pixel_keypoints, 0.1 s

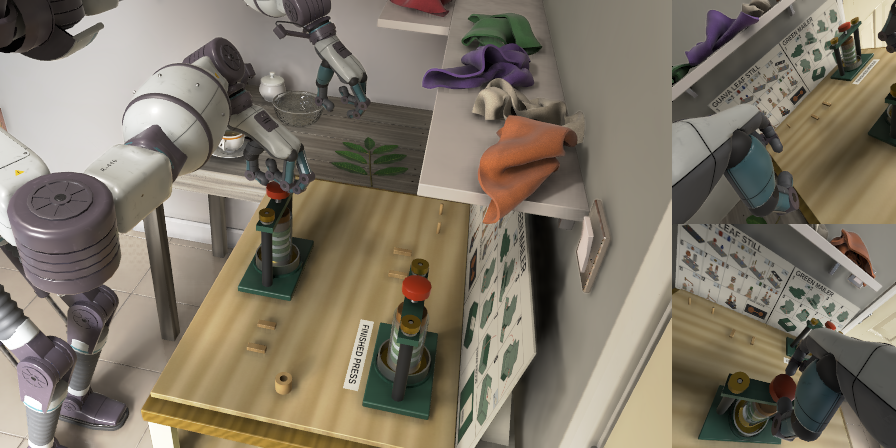R -112 -67 1165, -5 81 59, 87 32 -37, 22, tips 21 29 133, 26 88 135, 8 55 84. L 11 -252 1395, -5 81 58, -84 -35 42, 21, tips 25 -29 133, 25 -87 135, 9 -55 92. Base. Camera 841, 6 -81 -58

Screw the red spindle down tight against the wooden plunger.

R440364500435444498446450503t505509497i501489497m500500500 L507260500t500500500i501499500m500500500 B500500500
